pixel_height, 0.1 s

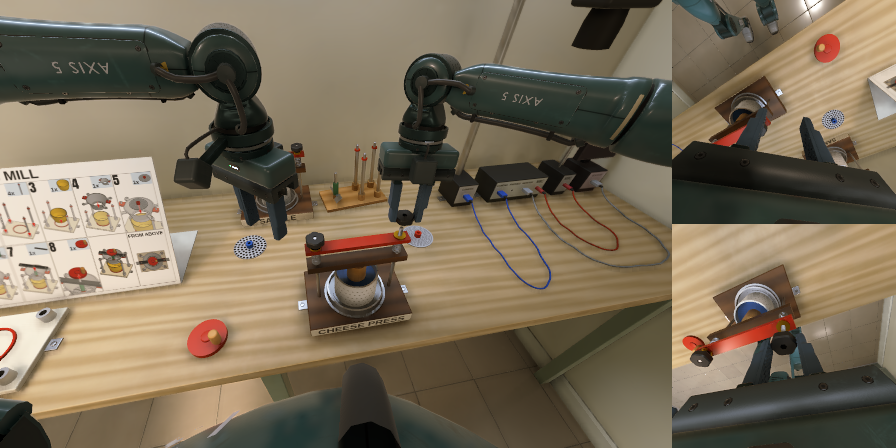R 123 299 358, -3 99 -15, 100 4 3, 34. L -106 265 295, 0 100 0, -83 0 55, 47. Base. Head 5 42. Camera 545, 0 67 74, 100 0 0

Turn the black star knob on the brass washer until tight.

R404213245500500500496 L259223283500518500500 B500500500 E499500
